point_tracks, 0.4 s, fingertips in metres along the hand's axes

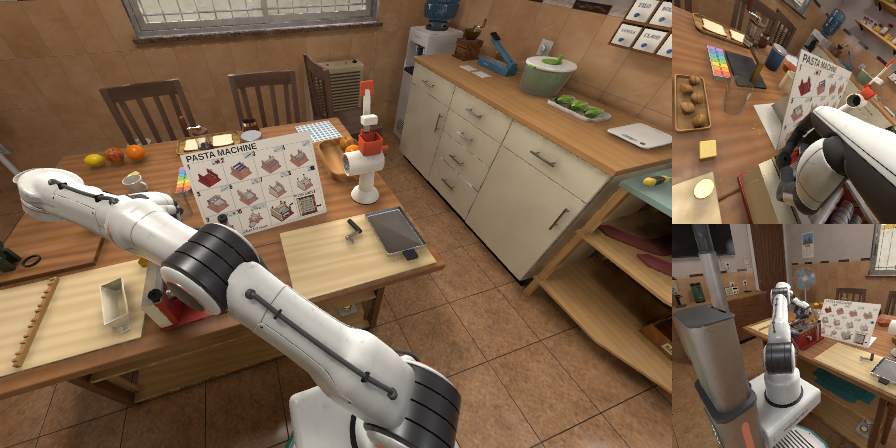R -489 33 797, -1 69 72, 52 -61 59, 5, tips 16 48 153, 26 84 155, 9 64 89, -14 61 79, -31 59 72. Base. Head -18 46. Camera 725, 0 -70 -72
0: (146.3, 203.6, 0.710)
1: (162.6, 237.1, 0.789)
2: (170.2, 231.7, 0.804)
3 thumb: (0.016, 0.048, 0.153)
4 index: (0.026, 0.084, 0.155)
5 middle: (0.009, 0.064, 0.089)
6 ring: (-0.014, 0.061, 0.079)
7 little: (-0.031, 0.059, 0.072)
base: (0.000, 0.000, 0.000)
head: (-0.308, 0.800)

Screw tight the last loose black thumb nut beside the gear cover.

0: (146.2, 203.8, 0.710)
1: (163.3, 236.8, 0.791)
2: (169.4, 232.4, 0.803)
3 thumb: (0.021, 0.055, 0.150)
4 index: (0.027, 0.078, 0.152)
6 ring: (-0.015, 0.061, 0.079)
7 little: (-0.030, 0.059, 0.072)
head: (-0.306, 0.801)
